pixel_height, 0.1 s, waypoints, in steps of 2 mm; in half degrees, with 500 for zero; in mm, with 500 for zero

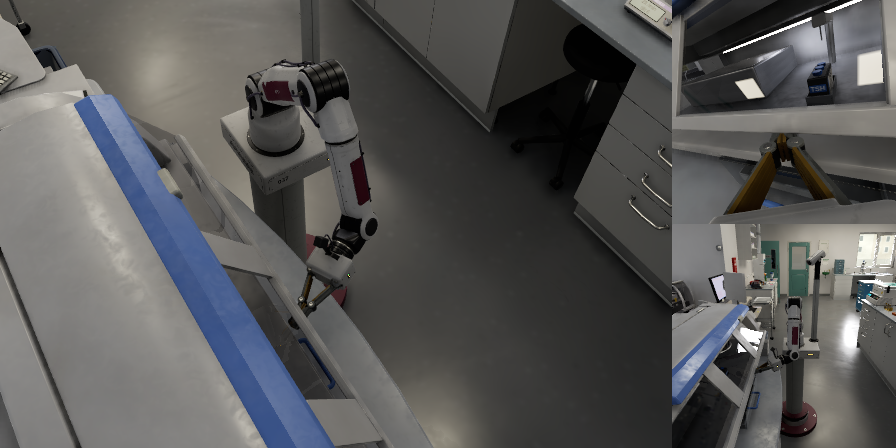R -75 1348 716, -52 21 -83, -83 9 54, 0. Camera 2315, 1 81 59, 100 -1 0

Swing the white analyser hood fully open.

R298314494499501500501
